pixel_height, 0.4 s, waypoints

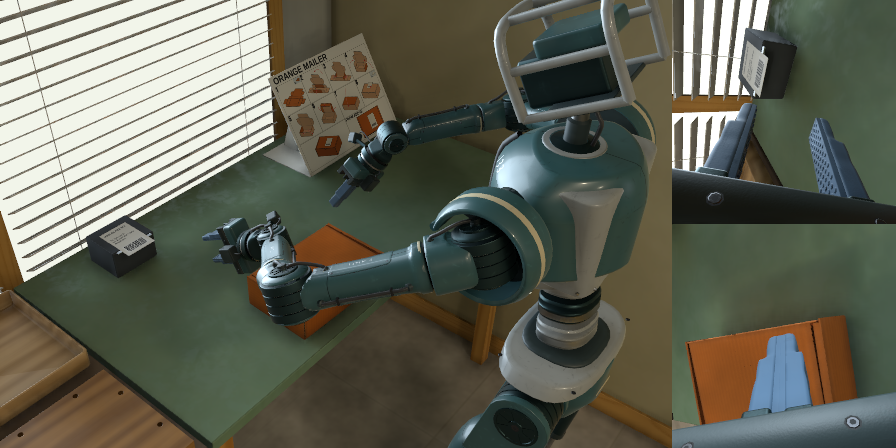R -1 1007 1448, -62 78 -8, 54 50 68, 0. L -267 1011 1275, -71 47 53, 37 88 -28, 44. Base. Camera 1165, 0 60 80, 100 0 0

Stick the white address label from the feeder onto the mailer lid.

R335200158500500500501 L213247154 B513506498
